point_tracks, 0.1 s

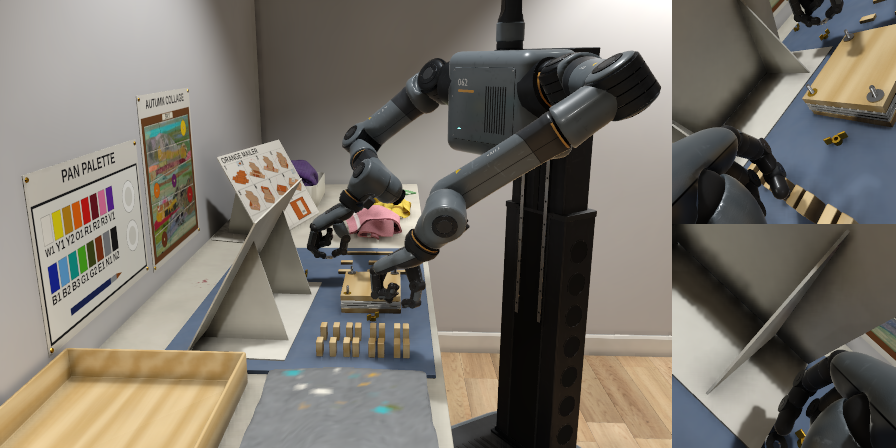R -22 81 1567, 1 97 26, -100 1 2, 5, tips 17 28 108, 25 56 110, 6 44 66, -13 41 59. L 115 157 1231, 2 97 25, 84 12 -54, 12, tips 17 -27 108, 26 -66 109, 6 -44 75, -13 -40 67. Base. Camera 557, -2 -97 -26
0: (325.3, 208.3, 1.536)
1: (331.3, 256.0, 1.567)
2: (321.0, 256.1, 1.568)
3: (0.017, 0.028, 0.108)
4: (0.025, 0.056, 0.110)
5: (0.006, 0.044, 0.066)
6: (-0.013, 0.041, 0.059)
10: (395.1, 245.1, 1.201)
11: (402.2, 306.7, 1.222)
12: (387.5, 303.5, 1.239)
13: (0.017, -0.027, 0.108)
14: (0.026, -0.066, 0.109)
15: (0.006, -0.044, 0.075)
16: (-0.013, -0.040, 0.067)
base: (0.000, 0.000, 0.000)

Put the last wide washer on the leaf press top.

0: (334.5, 211.2, 1.491)
1: (339.3, 260.1, 1.523)
2: (330.9, 260.4, 1.522)
3: (0.018, 0.030, 0.107)
4: (0.025, 0.050, 0.107)
6: (-0.013, 0.042, 0.058)
10: (395.1, 245.3, 1.201)
11: (402.3, 306.9, 1.222)
12: (387.4, 303.7, 1.240)
13: (0.017, -0.026, 0.108)
